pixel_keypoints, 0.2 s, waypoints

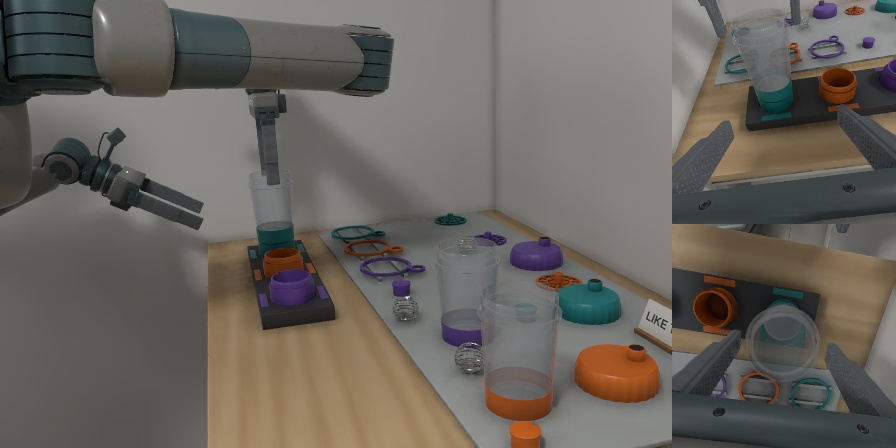R -136 -103 1305, 7 96 26, -21 -24 95, 104. L -281 -20 1275, 88 38 28, 19 25 -95, 128. Base. Camera 427, -7 -96 -26

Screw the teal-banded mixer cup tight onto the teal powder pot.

R428337499451430509417421490 L303448500359497500361471500 B500500500
